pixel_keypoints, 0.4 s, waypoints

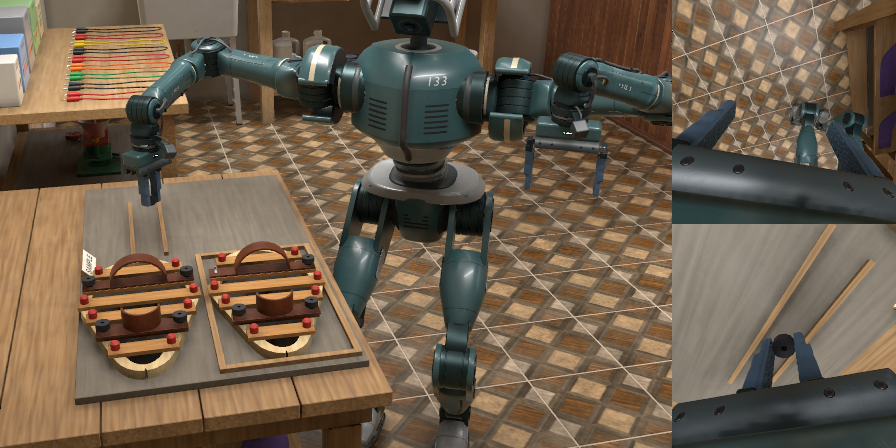R -422 -58 1988, -1 92 40, -49 35 -80, 24. L 412 -71 1592, -1 91 40, -96 -12 25, 110. Base. Camera 855, 0 -91 -41

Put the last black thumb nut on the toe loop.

R333410453339485449337490457 L731346500 B500500500
